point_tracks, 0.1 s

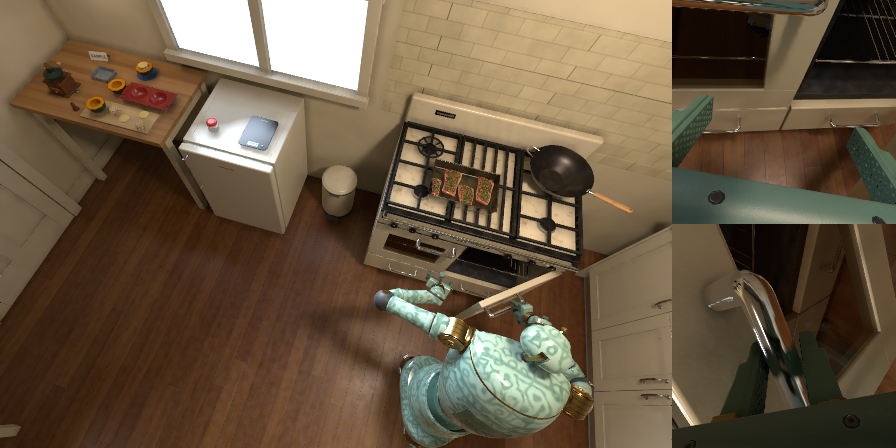R 911 419 1838, -16 -27 95, 12 95 29, 26. L 550 283 1880, 35 -30 89, 86 47 -18, 110. Base. Camera 2474, 4 -44 -90
0: (527.3, 316.3, 1.724)
1: (511.9, 300.3, 1.831)
2: (511.6, 308.2, 1.845)
10: (437.1, 287.2, 1.773)
11: (450.7, 282.9, 1.868)
12: (428.1, 270.6, 1.892)
base: (0.000, 0.000, 0.000)

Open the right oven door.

0: (536.9, 323.9, 1.708)
1: (518.9, 308.3, 1.816)
2: (519.5, 316.7, 1.829)
10: (437.1, 287.1, 1.774)
11: (450.7, 282.8, 1.868)
12: (428.1, 270.5, 1.892)
